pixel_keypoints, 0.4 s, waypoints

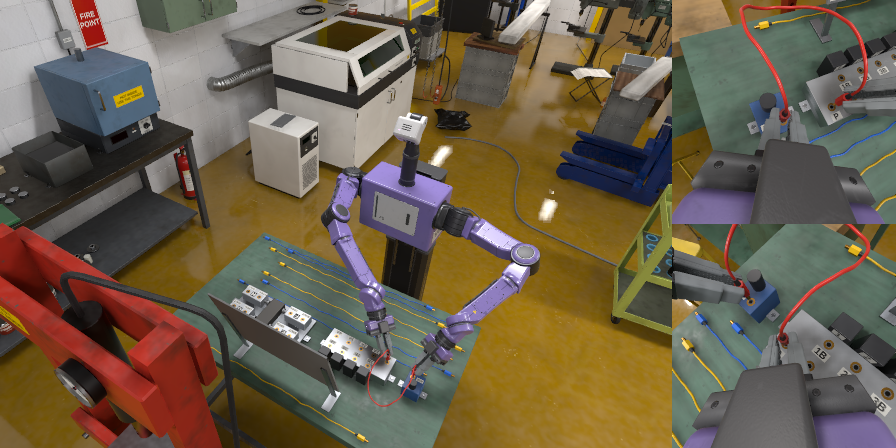R 177 449 1506, 24 97 -3, -93 23 -29, 15. L 274 488 1449, -63 75 20, -46 -56 69, 15. Base. Camera 2244, 2 -77 -64

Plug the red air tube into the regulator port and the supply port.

R541640502552688500547691503 L604677501578710497582717504 B500500500
